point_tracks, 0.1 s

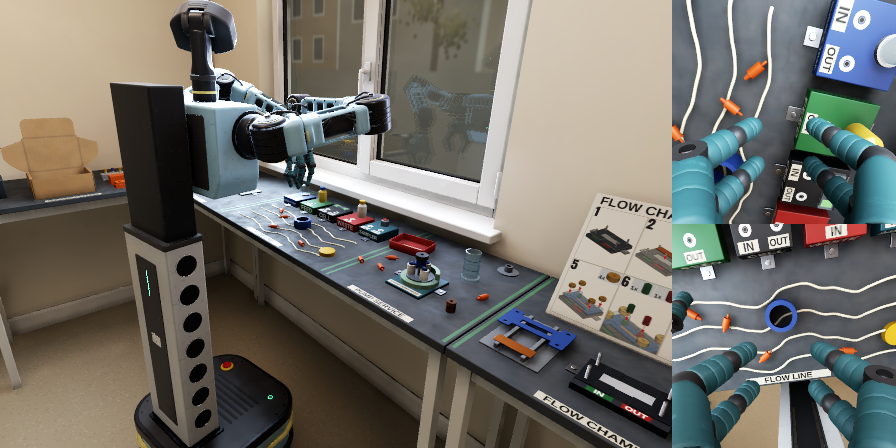R -119 -164 1338, -4 94 35, 53 31 -79, 42, tips 19 -29 131, 19 29 131, -19 29 131, -19 -29 131. L -137 -153 1513, -3 94 35, 61 -26 75, 35, tips 19 25 132, 19 -25 131, -19 -25 131, -19 25 131. Base. Camera 505, 3 -94 -35
0: (299.3, 136.9, 1.297)
1: (294.8, 171.5, 1.363)
2: (303.5, 175.5, 1.314)
3: (0.019, -0.029, 0.131)
4: (0.019, 0.029, 0.131)
5: (-0.019, 0.029, 0.131)
6: (-0.019, -0.029, 0.131)
10: (298.2, 150.2, 1.471)
11: (303.2, 180.9, 1.533)
12: (293.3, 183.6, 1.493)
13: (0.019, 0.025, 0.132)
14: (0.019, -0.025, 0.131)
15: (-0.019, -0.025, 0.131)
16: (-0.019, 0.025, 0.131)
base: (0.000, 0.000, 0.000)

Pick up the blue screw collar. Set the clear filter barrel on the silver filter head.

0: (298.9, 136.8, 1.297)
1: (294.5, 171.4, 1.363)
2: (303.1, 175.4, 1.315)
5: (-0.019, 0.030, 0.131)
10: (297.8, 150.1, 1.472)
11: (302.9, 180.8, 1.534)
12: (293.0, 183.5, 1.493)
14: (0.019, -0.026, 0.131)
15: (-0.019, -0.026, 0.131)
16: (-0.019, 0.024, 0.131)
base: (-0.004, -0.022, -0.001)
